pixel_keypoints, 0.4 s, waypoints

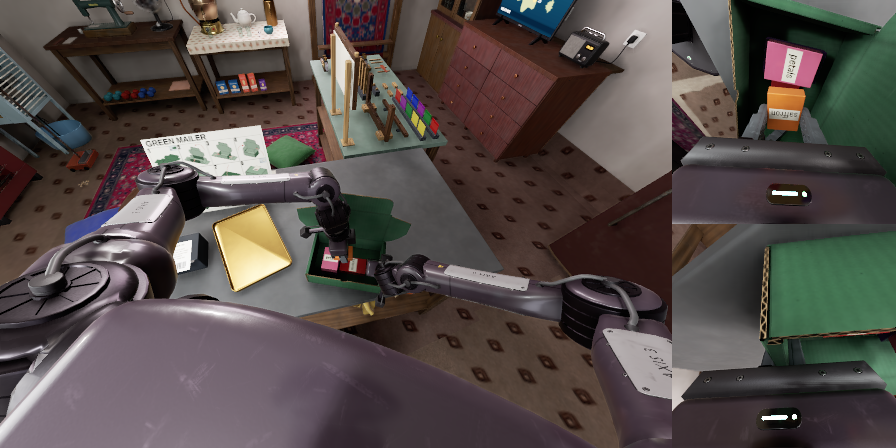R 160 138 784, 10 -1 100, -99 -14 9, 9. L 27 90 712, 18 55 82, 4 -83 55, 44. Base. Head 20 56. Camera 1537, 0 -56 -83

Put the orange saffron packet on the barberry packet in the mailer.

R549570501547557502542556500 L513524559519540544517562554 B500500500 E499500
